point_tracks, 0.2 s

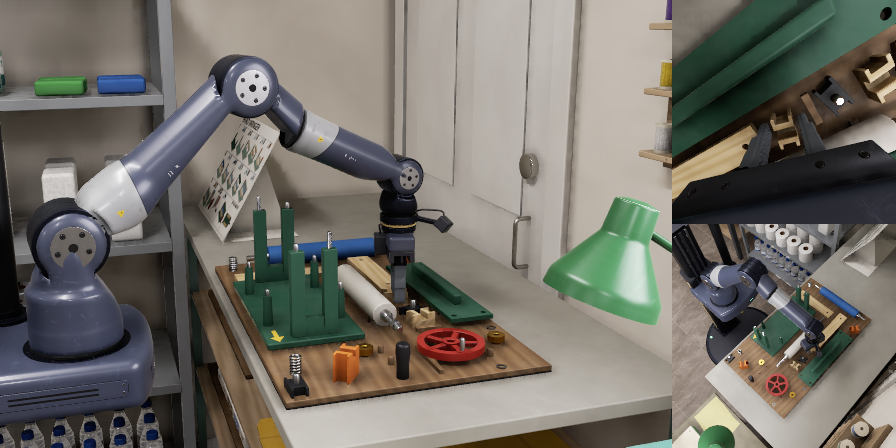R 116 127 1537, 1 97 24, 4 24 -97, 38. Base. Camera 1415, -1 -97 -25
0: (397.6, 229.0, 1.507)
1: (395.2, 285.8, 1.565)
2: (398.7, 295.9, 1.508)
base: (0.000, 0.000, 0.000)

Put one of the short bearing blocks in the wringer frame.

0: (397.5, 230.2, 1.508)
1: (395.1, 287.0, 1.565)
2: (398.6, 297.1, 1.509)
